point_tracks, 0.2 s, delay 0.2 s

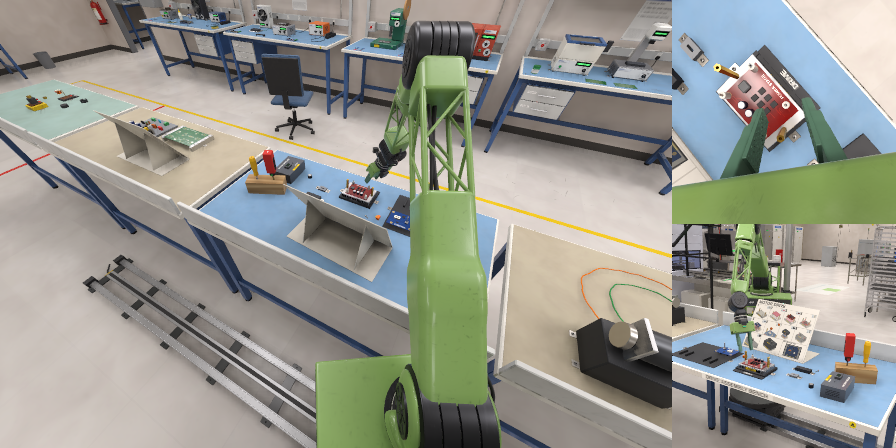R 169 -216 1222, -23 32 92, 84 -41 36, 45. Base. Camera 852, 0 -68 -74
0: (379.6, 165.3, 1.111)
1: (364.5, 180.9, 1.210)
2: (375.1, 176.2, 1.233)
base: (0.000, 0.000, 0.000)

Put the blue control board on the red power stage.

0: (388.3, 165.1, 1.062)
1: (370.3, 187.5, 1.144)
2: (387.5, 176.1, 1.191)
